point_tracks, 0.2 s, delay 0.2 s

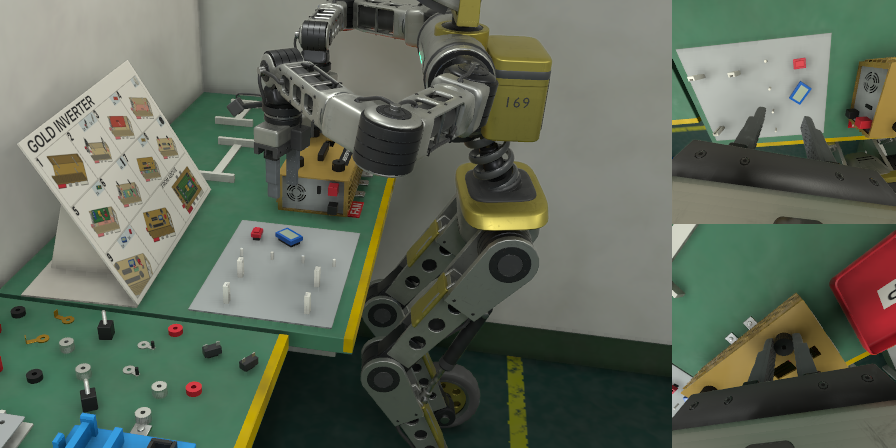R -50 -212 1677, -3 88 47, 57 -37 73, 25. L -93 -70 1319, -3 88 48, 47 -41 78, 50. Base. Camera 710, 3 -88 -48
0: (313.8, 75.8, 1.620)
1: (306.8, 131.0, 1.661)
2: (318.6, 125.3, 1.693)
10: (282.1, 118.8, 1.262)
11: (292.6, 176.0, 1.347)
12: (271.4, 190.8, 1.292)
base: (0.000, 0.000, 0.000)

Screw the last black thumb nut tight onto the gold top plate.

0: (314.0, 75.4, 1.619)
1: (308.3, 127.6, 1.676)
2: (317.4, 127.7, 1.677)
10: (282.3, 118.7, 1.262)
11: (292.8, 176.0, 1.347)
12: (271.6, 190.7, 1.292)
